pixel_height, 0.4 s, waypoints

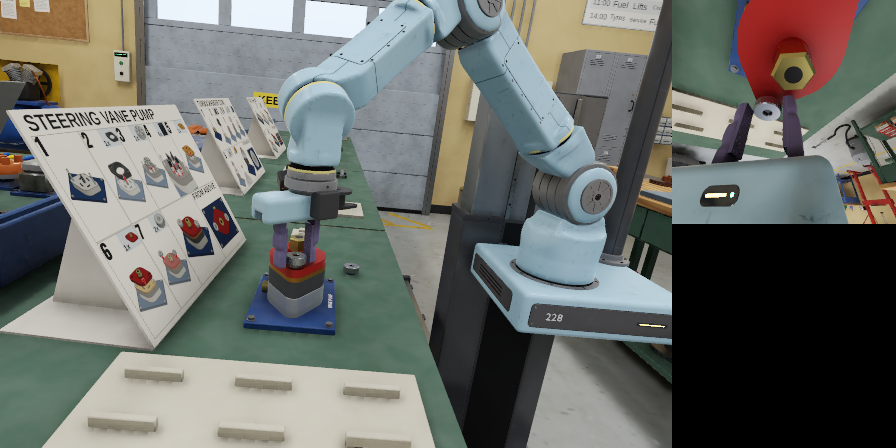R -21 212 580, 1 100 -1, 77 0 63, 37. Camera 312, 3 28 96, 100 -9 0

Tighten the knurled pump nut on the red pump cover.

R296249099499407501500
